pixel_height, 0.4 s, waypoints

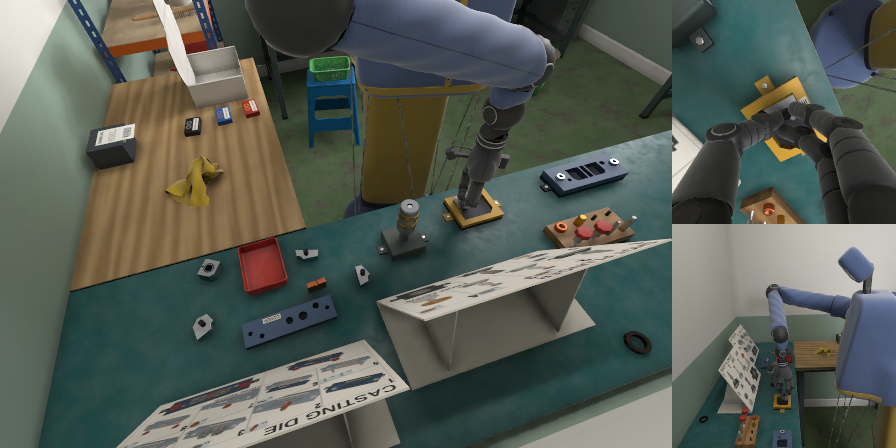R 309 668 575, 0 100 0, 29 0 96, 0, tips 0 -12 176, 15 15 179, -15 2 174. Base. Camera 721, -4 80 60, 100 5 0

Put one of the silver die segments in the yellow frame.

R467197054500500500514t500494499i500505499m500513502
